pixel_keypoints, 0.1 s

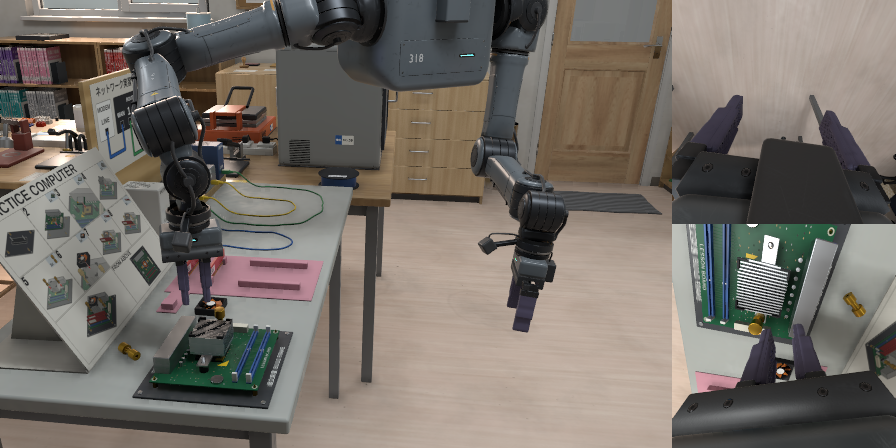R -234 117 985, -1 93 37, -96 10 -27, 23. L 354 173 1147, -11 95 30, -17 28 -94, 94. Base. Camera 1360, 1 -93 -37

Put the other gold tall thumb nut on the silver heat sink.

R334514500356609504326618496 L693546500 B500500500
